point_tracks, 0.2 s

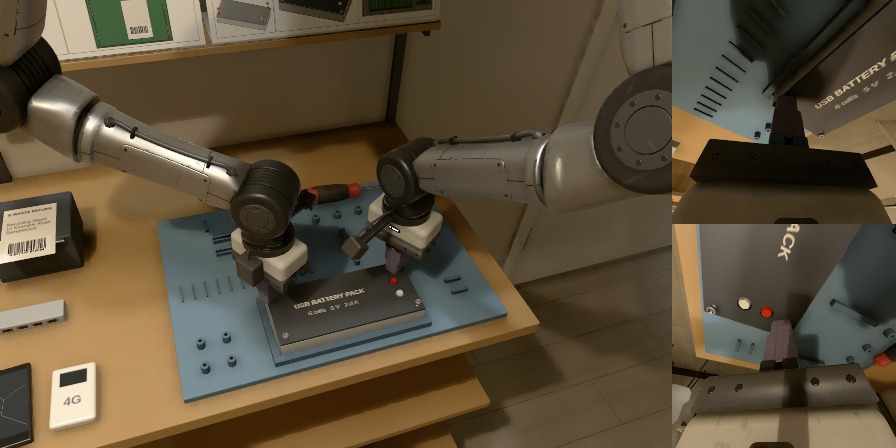R 94 54 848, -4 72 69, -80 -44 41, 0. L -92 93 797, -4 72 70, 78 46 -42, 0. Base. Camera 688, 4 -72 -69
0: (406.8, 199.8, 0.765)
1: (402.0, 261.6, 0.844)
2: (391.0, 255.5, 0.853)
10: (267.2, 228.5, 0.713)
11: (276.0, 291.3, 0.793)
12: (265.8, 284.2, 0.801)
base: (0.000, 0.000, 0.000)

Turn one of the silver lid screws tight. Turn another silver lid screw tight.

0: (407.1, 200.6, 0.769)
1: (401.9, 262.6, 0.847)
2: (391.8, 255.5, 0.857)
10: (266.6, 229.9, 0.716)
11: (274.8, 292.9, 0.794)
12: (266.0, 284.8, 0.804)
